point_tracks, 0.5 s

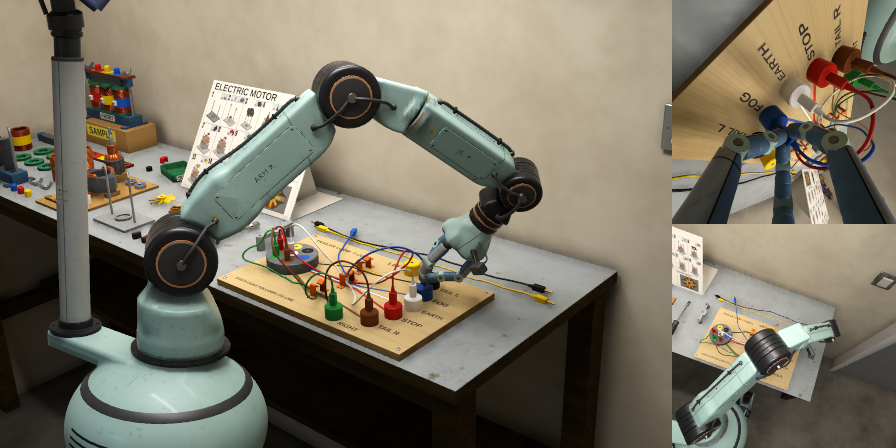R 176 96 1630, -57 65 50, -75 -66 2, 6, tips 0 -5 144, 13 5 147, -13 6 146. Base. Camera 782, -5 -92 -38
0: (469.7, 232.4, 1.570)
1: (433.8, 278.3, 1.630)
2: (423.5, 269.2, 1.631)
3: (0.000, -0.005, 0.144)
4: (0.013, 0.005, 0.147)
5: (-0.013, 0.006, 0.146)
base: (0.000, 0.000, 0.000)

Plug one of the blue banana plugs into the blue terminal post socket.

0: (443.2, 208.6, 1.571)
1: (435.5, 268.1, 1.622)
2: (414.9, 260.1, 1.630)
3: (0.000, -0.018, 0.146)
4: (0.017, 0.009, 0.146)
5: (-0.016, 0.009, 0.146)
